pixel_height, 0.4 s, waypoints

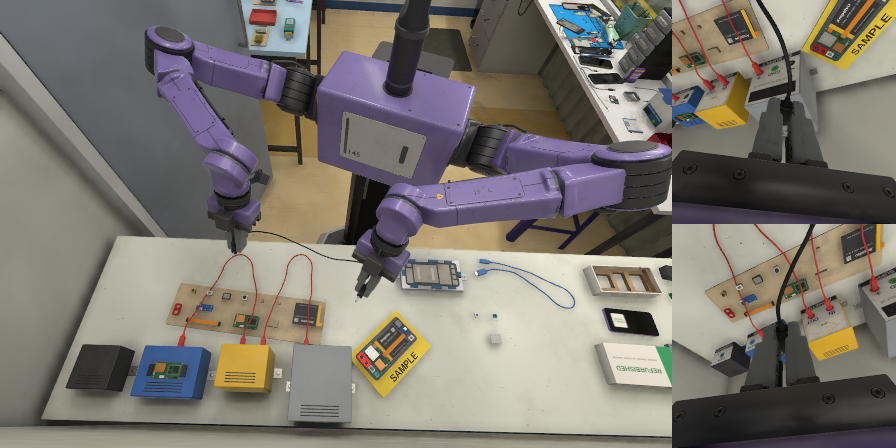R -192 659 341, -10 95 -28, 94 0 -35, 11. L 90 659 243, -23 92 -33, 82 0 -57, 11. Base. Camera 931, 4 86 51, 100 -4 0

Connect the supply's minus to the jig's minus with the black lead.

R203250213500470500489 L346261210501444500489 B500500500
